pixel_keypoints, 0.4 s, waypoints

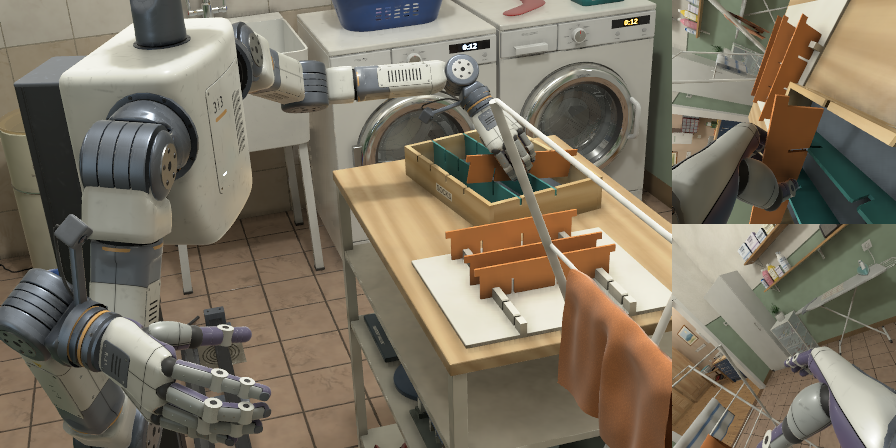R -83 133 885, 96 9 27, 22 38 -90, 96, tips 15 -12 123, 21 106 124, 4 106 125, -13 107 122, -28 104 102. L 360 -109 1907, 52 71 47, -17 -45 88, 17, tips 15 -31 124, 21 -63 125, 4 -62 125, -12 -63 121, -28 -65 110. Base. Camera 851, -8 -89 -44

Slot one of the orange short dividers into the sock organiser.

R283699500 L658335493673403495678411498t500500500i500500500m500500500r500499500l500501500 B500500500
